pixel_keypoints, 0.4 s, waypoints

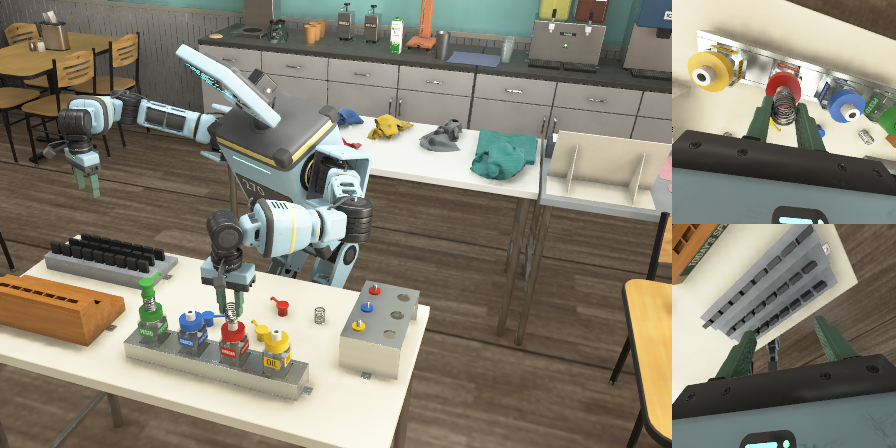R -729 -103 1778, -3 87 49, -74 -34 57, 75. L -241 195 1385, -2 87 49, -96 -15 22, 29. Base. Camera 1049, 3 -87 -49

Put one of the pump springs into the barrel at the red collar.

R246390500 L392565504387627503404632505 B500500500
